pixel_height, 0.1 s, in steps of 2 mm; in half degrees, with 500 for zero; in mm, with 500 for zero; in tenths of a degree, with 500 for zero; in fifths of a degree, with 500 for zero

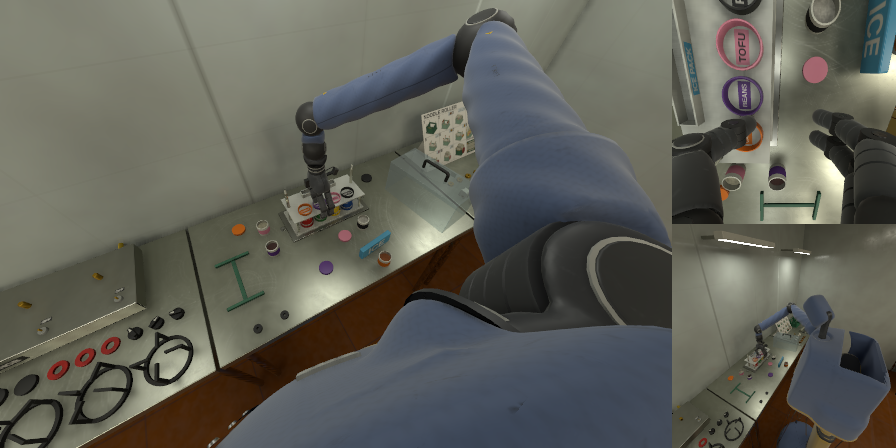R -64 718 643, 2 100 -4, 48 -4 -87, 70, tips 0 -47 177, 15 45 178, -15 45 178. Base. Head -30 52. Camera 890, 0 79 61, 100 0 0

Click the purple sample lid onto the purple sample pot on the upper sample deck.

R321217078501500501501t500500500i500500500m500500500 B500500500 E501500
